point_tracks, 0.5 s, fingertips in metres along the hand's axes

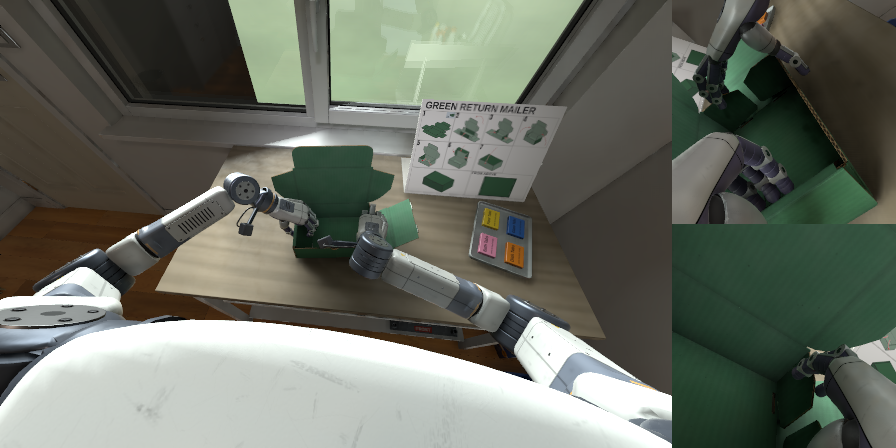R 83 38 676, 4 37 93, 19 -91 36, 96, tips 15 -21 118, 21 118 116, 4 134 107, -13 116 116, -28 113 96. L -109 27 691, 6 54 84, -100 6 3, 33, tips 15 -26 124, 21 -73 125, 4 -74 125, -13 -72 122, -28 -72 110. Base. Head 10 57. Camera 1376, 0 -55 -84
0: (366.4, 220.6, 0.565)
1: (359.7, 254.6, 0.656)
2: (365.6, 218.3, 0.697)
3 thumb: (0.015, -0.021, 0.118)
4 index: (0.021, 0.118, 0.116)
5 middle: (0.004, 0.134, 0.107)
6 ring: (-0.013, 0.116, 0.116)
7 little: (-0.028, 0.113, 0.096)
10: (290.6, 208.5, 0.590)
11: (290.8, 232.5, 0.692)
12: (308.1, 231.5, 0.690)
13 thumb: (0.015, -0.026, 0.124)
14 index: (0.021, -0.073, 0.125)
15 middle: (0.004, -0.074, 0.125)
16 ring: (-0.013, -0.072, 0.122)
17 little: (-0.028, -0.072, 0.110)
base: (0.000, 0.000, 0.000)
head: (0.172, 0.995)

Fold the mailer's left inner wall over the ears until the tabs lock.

0: (366.4, 221.1, 0.575)
1: (359.8, 256.4, 0.661)
2: (365.3, 221.0, 0.708)
3 thumb: (0.016, -0.020, 0.117)
4 index: (0.021, 0.117, 0.116)
5 middle: (0.004, 0.121, 0.115)
10: (295.2, 211.2, 0.603)
11: (293.8, 233.9, 0.703)
12: (304.0, 233.9, 0.705)
13 thumb: (0.016, -0.033, 0.122)
14 index: (0.021, -0.067, 0.125)
15 middle: (0.004, -0.070, 0.125)
16 ring: (-0.013, -0.069, 0.121)
17 little: (-0.028, -0.070, 0.110)
head: (0.174, 0.993)
